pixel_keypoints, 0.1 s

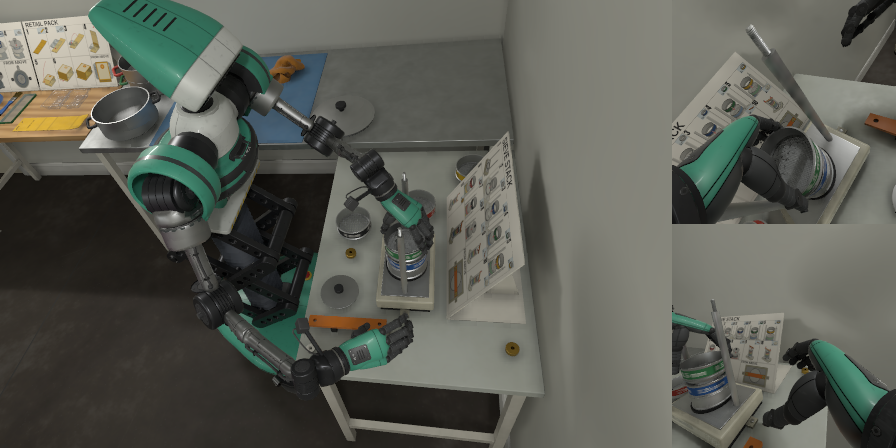R 109 221 1030, 46 -23 86, 82 -26 -51, 84, tips 15 -3 124, 21 96 125, 4 96 125, -12 96 121, -27 96 106. L 173 39 1174, 12 65 75, -81 -37 45, 96, tips 15 13 123, 22 -108 123, 4 -106 125, -13 -101 122, -28 -100 105. Base. Camera 1113, -16 -63 -76

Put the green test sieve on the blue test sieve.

R526683500529652498568641502t500500500m500500500r500500500l500501500 L566476504548512502586536505t500474504i499515504m501509501r500504501l500498500
